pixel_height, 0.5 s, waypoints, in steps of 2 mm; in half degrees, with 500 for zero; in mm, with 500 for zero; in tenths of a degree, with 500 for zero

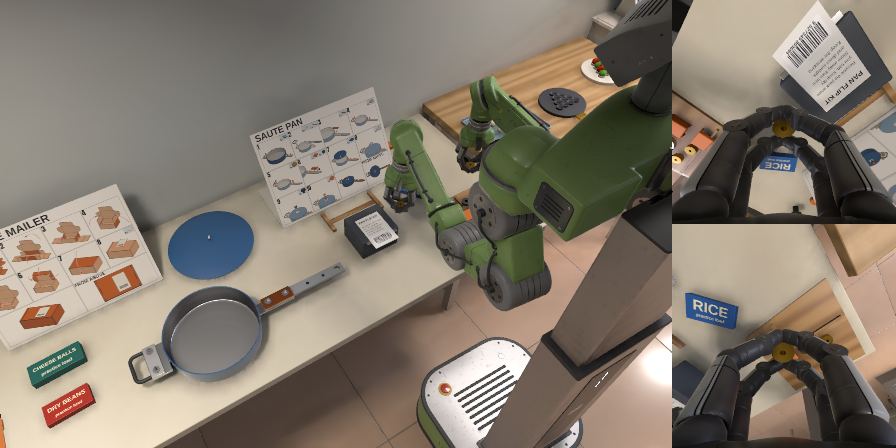R 362 1076 1111, 1 100 0, 100 -1 -9, 0, tips 19 -7 146, 18 5 145, -18 4 146, -18 -7 146. L 144 1093 977, 0 100 0, -95 0 30, 0, tips 19 3 147, 18 -3 146, -18 -4 146, -18 2 146. Base. Camera 2041, -3 77 64, 100 3 0

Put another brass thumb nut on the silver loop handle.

R440179483500415501500t500510496i500486492m500484492r500515492 L373215474500416500500t499488494i500516492m500515492r500484492 B500500500
